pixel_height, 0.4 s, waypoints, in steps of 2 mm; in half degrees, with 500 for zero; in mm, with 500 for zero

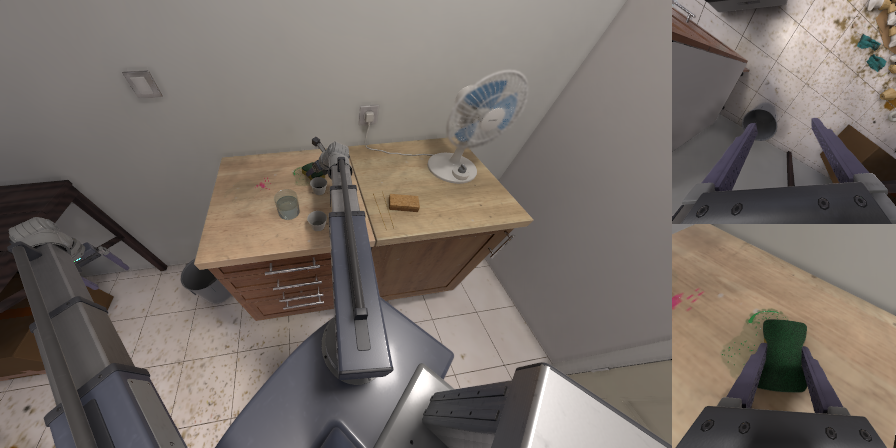R -96 631 799, -43 73 52, 77 0 63, 47. L -742 694 338, 0 100 0, -65 0 -76, 80. Camera 1524, 0 78 63, 100 0 0

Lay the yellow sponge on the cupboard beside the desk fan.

R315168446500500500499 L108275415
